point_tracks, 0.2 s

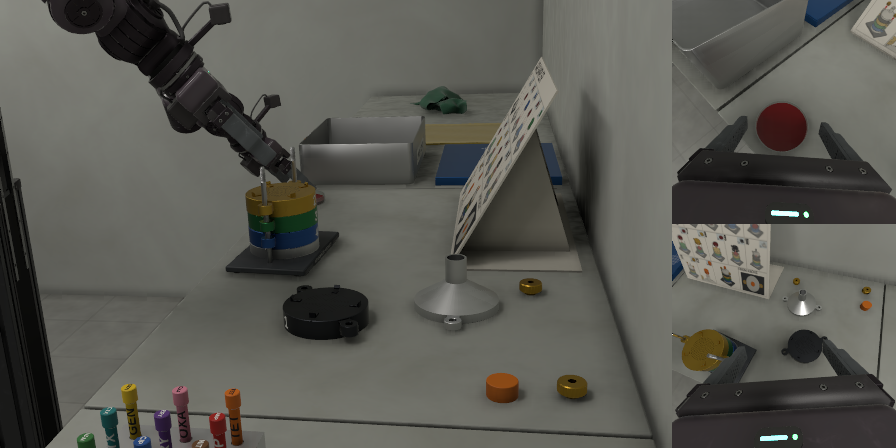R -100 -102 1036, 69 63 35, 22 28 -93, 110. L -79 -82 1598, 63 57 53, 49 24 -84, 103. Base. Camera 438, -5 -95 -30
0: (185.7, 77.7, 0.994)
1: (250.3, 133.9, 1.097)
2: (263.5, 153.2, 0.976)
10: (253.5, 143.3, 1.535)
11: (309.3, 187.6, 1.547)
12: (281.2, 175.6, 1.650)
base: (0.000, 0.000, 0.000)

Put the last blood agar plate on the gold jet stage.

0: (183.4, 78.9, 0.977)
1: (250.4, 132.3, 1.082)
2: (267.3, 151.2, 0.961)
10: (253.7, 143.2, 1.535)
11: (309.4, 187.7, 1.546)
12: (281.5, 175.6, 1.649)
